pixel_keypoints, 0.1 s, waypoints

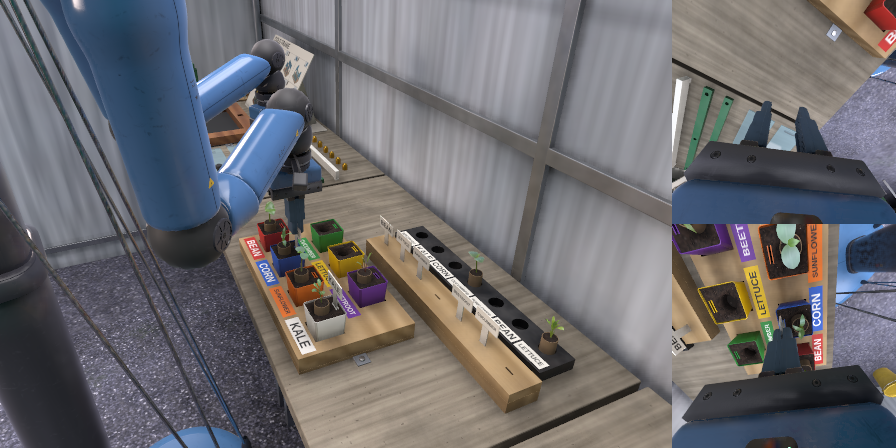R -77 2 955, 1 87 50, -92 21 -34, 1. L -145 -167 1196, 1 87 50, -73 35 -59, 35. Base. Camera 1457, -1 -86 -50

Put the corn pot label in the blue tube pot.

R456413499466498501452502498 L435321499429399500448390499 B500500500
